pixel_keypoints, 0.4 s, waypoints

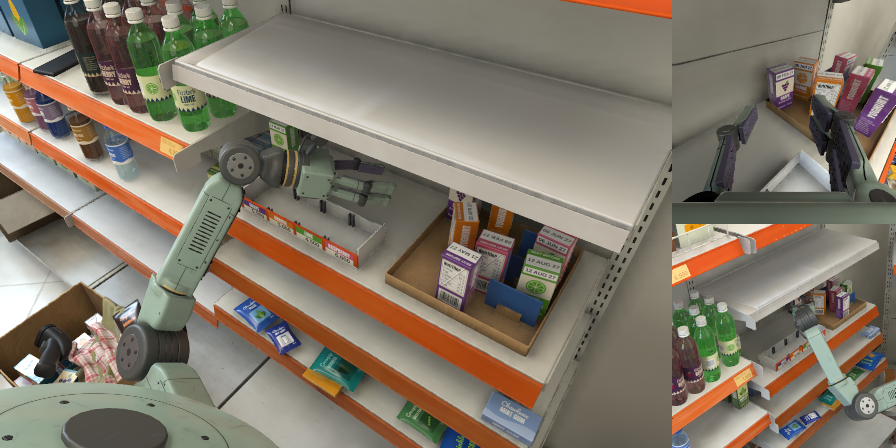R 76 -77 878, 96 10 27, 13 66 -74, 63. Base. Camera 1417, -4 -75 -67

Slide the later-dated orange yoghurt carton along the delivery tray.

R541449476606455452608502449 B500500500
